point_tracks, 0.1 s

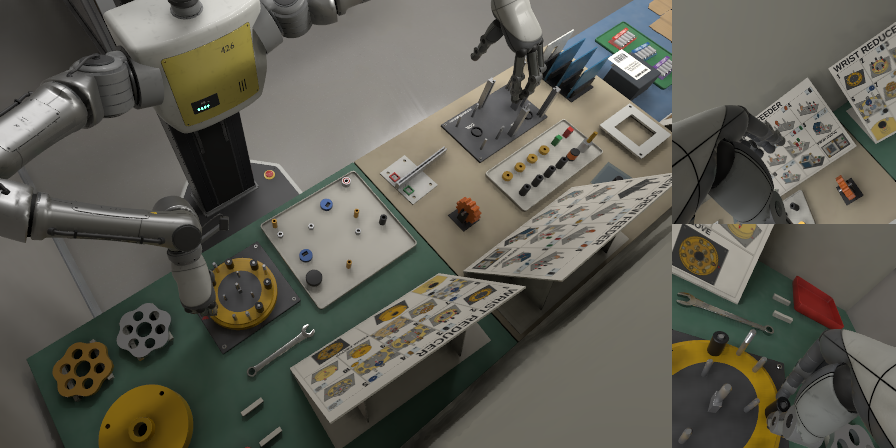R -272 175 989, -4 46 88, 24 86 -44, 5, tips 16 36 134, 17 65 136, 7 49 68, -12 47 60. L 307 -287 865, -4 46 89, -60 -72 35, 104, tips 9 10 133, 25 -112 135, 7 -113 135, -11 -113 131. Base. Camera 1025, 4 -46 -88
0: (198.8, 283.9, 0.883)
1: (210.6, 297.4, 0.995)
2: (211.9, 308.1, 0.984)
3: (0.016, 0.036, 0.134)
4: (0.017, 0.065, 0.136)
5: (0.007, 0.049, 0.068)
6: (-0.012, 0.047, 0.060)
10: (520.2, 20.1, 0.758)
11: (472.1, 54.9, 0.886)
12: (518.7, 93.9, 0.843)
13: (0.009, 0.010, 0.133)
14: (0.025, -0.112, 0.135)
15: (0.007, -0.113, 0.135)
16: (-0.011, -0.113, 0.131)
base: (0.000, 0.000, 0.000)

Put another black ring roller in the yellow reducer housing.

0: (198.9, 283.9, 0.883)
1: (210.7, 297.3, 0.995)
2: (212.0, 308.2, 0.984)
3: (0.016, 0.035, 0.134)
4: (0.017, 0.065, 0.135)
6: (-0.011, 0.046, 0.060)
10: (520.4, 20.1, 0.758)
11: (472.2, 54.9, 0.886)
12: (518.7, 93.9, 0.843)
